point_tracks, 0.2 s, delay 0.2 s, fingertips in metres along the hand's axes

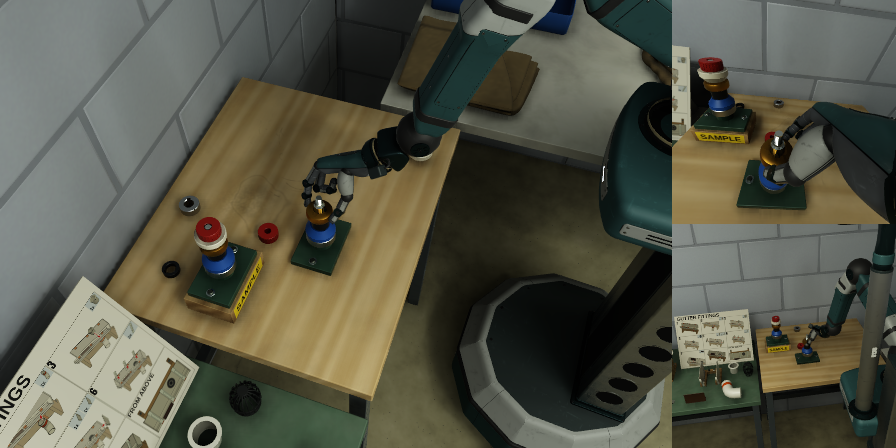R -29 -29 1131, -34 84 43, -79 -50 36, 28, tips 15 16 124, 15 74 125, 6 45 62. Camera 1031, -2 -57 -82
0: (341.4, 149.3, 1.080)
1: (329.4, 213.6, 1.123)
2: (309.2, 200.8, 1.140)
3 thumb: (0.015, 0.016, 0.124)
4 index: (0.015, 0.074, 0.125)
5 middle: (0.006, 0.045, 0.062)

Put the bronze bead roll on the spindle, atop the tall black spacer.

0: (341.9, 151.1, 1.084)
1: (326.6, 212.9, 1.130)
2: (312.8, 204.1, 1.142)
3 thumb: (0.017, 0.035, 0.121)
4 index: (0.017, 0.056, 0.121)
5 middle: (0.007, 0.045, 0.062)
